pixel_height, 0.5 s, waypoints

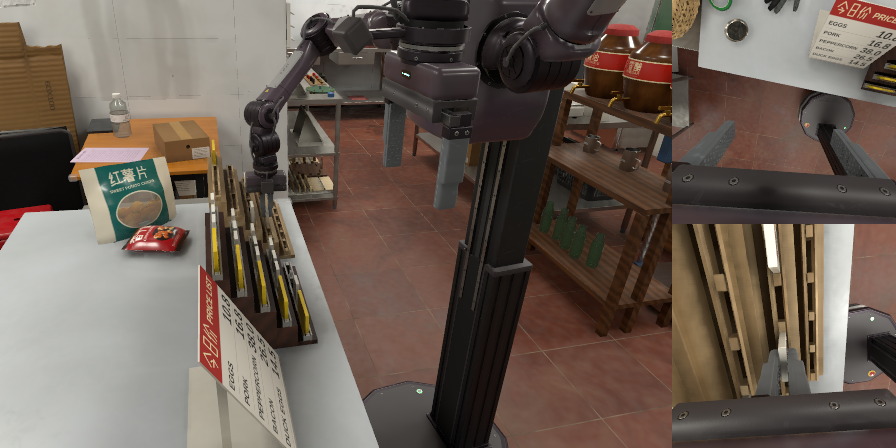R -179 635 1298, 0 100 0, 97 0 23, 8. L 94 196 504, 0 100 0, -34 0 94, 110. Base. Camera 743, 2 46 89, 100 -3 0

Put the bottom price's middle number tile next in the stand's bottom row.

R266207121500500500492 L416173547500500500500 B500500500
